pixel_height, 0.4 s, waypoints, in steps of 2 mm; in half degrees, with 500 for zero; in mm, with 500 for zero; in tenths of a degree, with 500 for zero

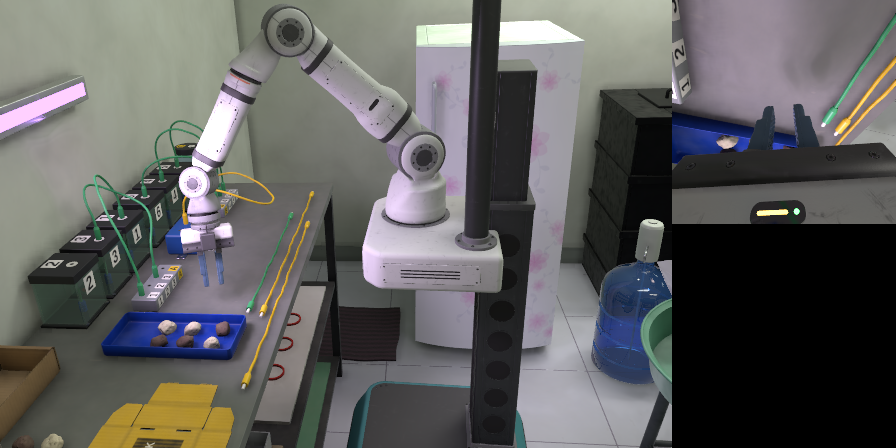R -311 658 1196, 5 97 -23, 97 1 26, 21. Base. Camera 1518, -2 41 91, 100 5 0

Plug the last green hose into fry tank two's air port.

R238279428456528494500 B500500500
